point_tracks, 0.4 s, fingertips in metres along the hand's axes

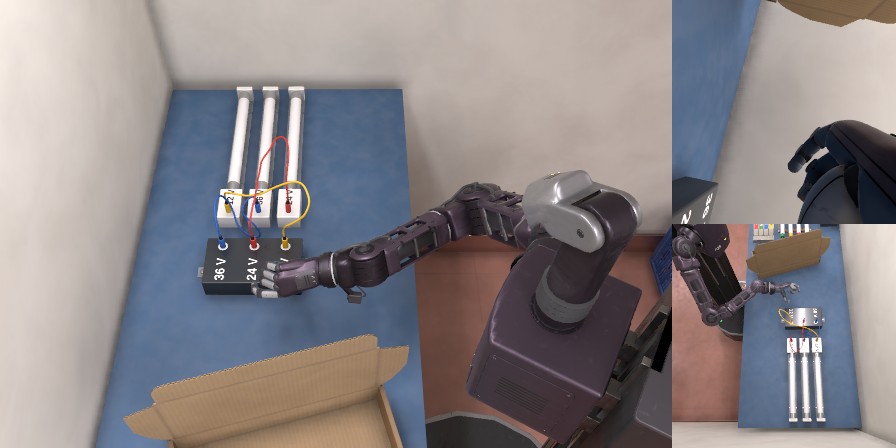R -129 97 1270, -69 -17 70, -69 43 -58, 37, tips 13 5 95, 13 73 96, 5 37 62, -8 33 55, -18 33 50. Base. Camera 1211, -1 -58 -81
0: (308.7, 289.6, 1.186)
1: (277.7, 267.3, 1.286)
2: (254.9, 281.6, 1.253)
3 thumb: (0.013, 0.005, 0.095)
4 index: (0.013, 0.073, 0.096)
5 middle: (0.005, 0.037, 0.062)
6 ring: (-0.008, 0.033, 0.055)
7 little: (-0.018, 0.033, 0.050)
base: (0.000, 0.000, 0.000)

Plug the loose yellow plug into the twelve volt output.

0: (298.8, 305.1, 1.152)
1: (267.6, 281.0, 1.253)
2: (243.9, 296.1, 1.220)
3 thumb: (0.012, 0.006, 0.095)
4 index: (0.013, 0.074, 0.096)
5 middle: (0.005, 0.036, 0.062)
6 ring: (-0.009, 0.033, 0.055)
